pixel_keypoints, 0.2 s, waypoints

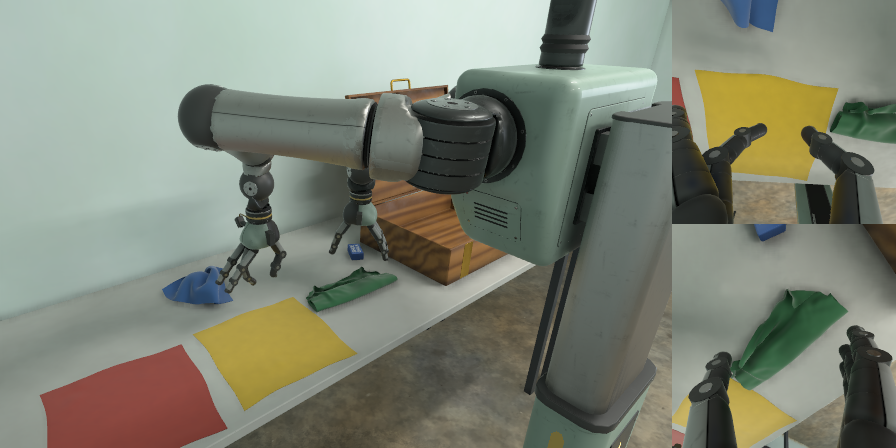R 62 73 1256, -2 92 40, 100 5 -7, 126, tips 0 -73 146, 23 78 146, 0 72 147, -23 75 147. L -177 124 1093, -1 92 40, 77 -25 59, 39, tips 0 29 145, 23 -102 129, 0 -27 147, -23 -102 129. Base. Camera 684, 2 -91 -41

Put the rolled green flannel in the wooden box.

R523478500t500497498i500497501m500502500r500499501 L424508500438568502415581498t500499500i500500500m500500500r500500500 B500500500
